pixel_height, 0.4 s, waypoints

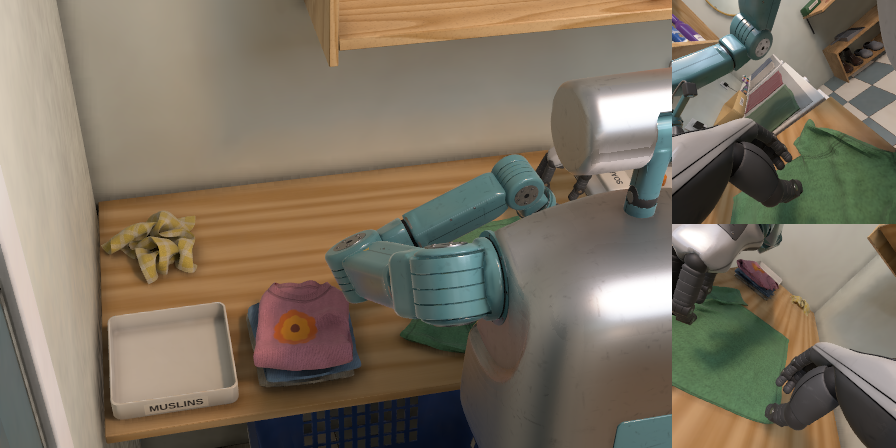R 430 1125 1441, -1 100 -1, -100 0 5, 27, tips 15 26 125, 21 68 125, 4 68 125. L 397 1134 1257, 0 100 -1, -93 0 -37, 27, tips 15 -26 124, 21 -68 125, 4 -68 126. Base. Camera 1234, 1 64 77, 100 -1 0

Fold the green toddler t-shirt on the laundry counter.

R561193113501500500501t500500500i500500500m500500500 L560264102501500500501t500500500i500500500m500500500 B497501500
